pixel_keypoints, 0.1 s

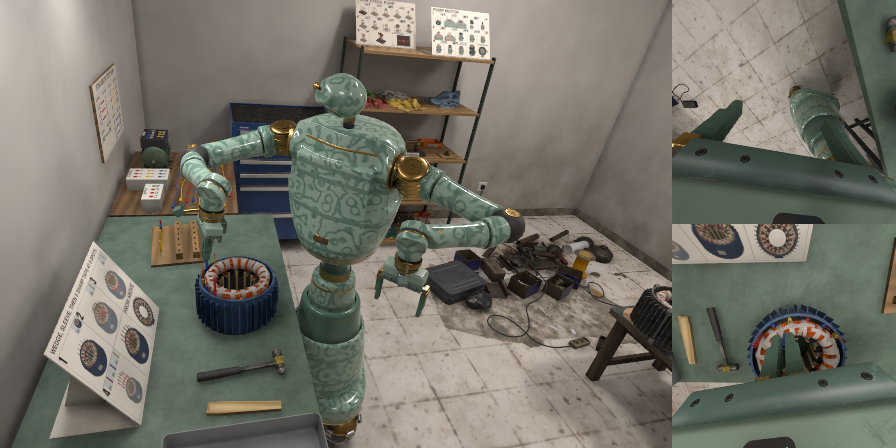R -379 89 1241, -24 87 43, -44 -49 75, 6. L 168 213 1156, -11 86 50, -86 -33 38, 110. Base. Camera 1772, 11 -86 -49

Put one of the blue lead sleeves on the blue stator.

R375500489371557491370551486 L569562500539602500583630500 B500500500
